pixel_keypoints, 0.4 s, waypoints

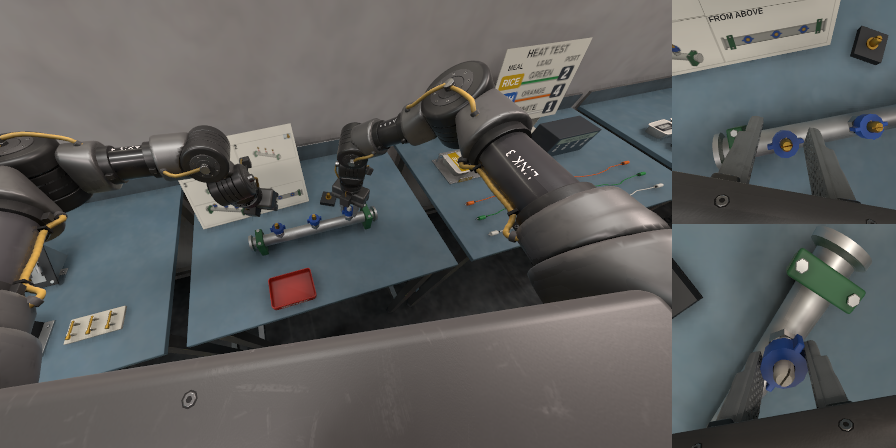R 46 -46 786, 0 55 84, 87 41 -26, 36. L -208 -53 675, 5 14 99, 99 9 -6, 38. Base. Head -8 57. Camera 735, 0 -55 -84

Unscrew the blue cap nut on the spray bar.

R514444500502472504522486496 L414457500 B500500500
